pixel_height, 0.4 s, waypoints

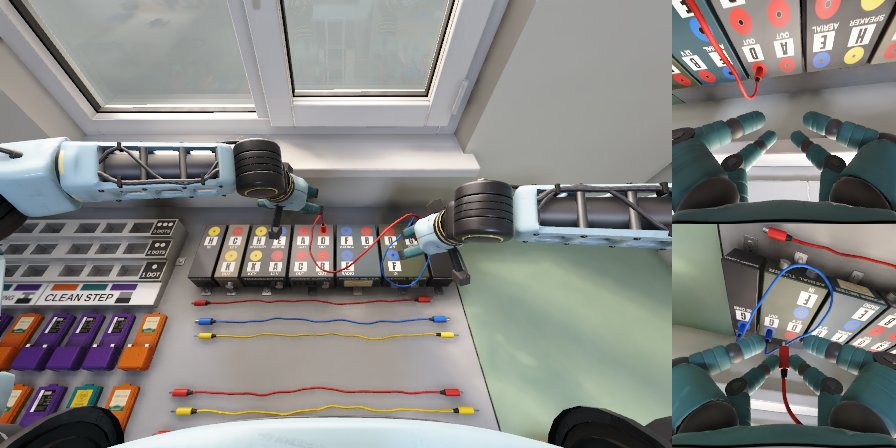R 179 456 297, -3 91 40, -97 8 -24, 32, tips 19 -24 109, 19 24 109, -19 12 131, -19 -12 131. L -87 438 388, 10 87 49, -98 1 17, 32, tips 19 24 109, 19 -24 109, -19 -16 131, -19 16 131. Base. Head 0 53. Camera 635, 0 80 60, 100 0 0

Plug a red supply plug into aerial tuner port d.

R396222129507504506499t500500500i500500501m499487495r499513495 L296202196500500500501t500500500i500500500m500500500r500500500 B500500500
